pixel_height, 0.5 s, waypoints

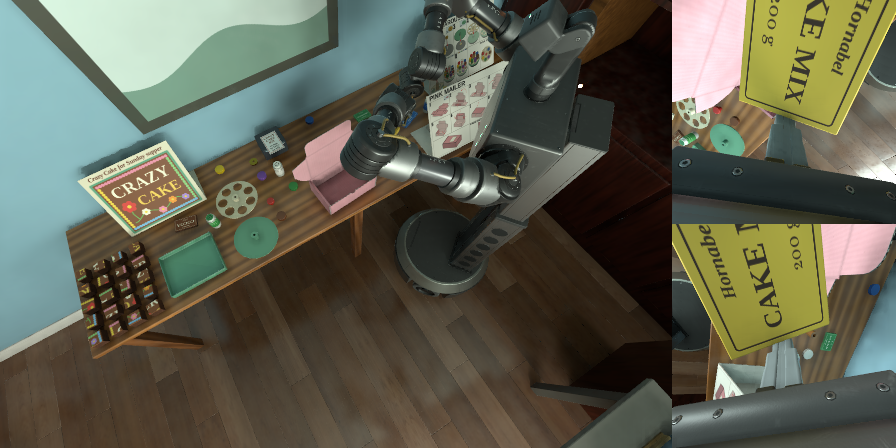R 142 898 818, -24 96 17, -81 -29 51, 0. L 47 897 665, -26 96 14, 81 29 -51, 0. Base. Camera 1219, -5 91 41, 100 6 0

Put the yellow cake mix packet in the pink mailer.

R387120323498500501500 L364153323502501499500 B500500535
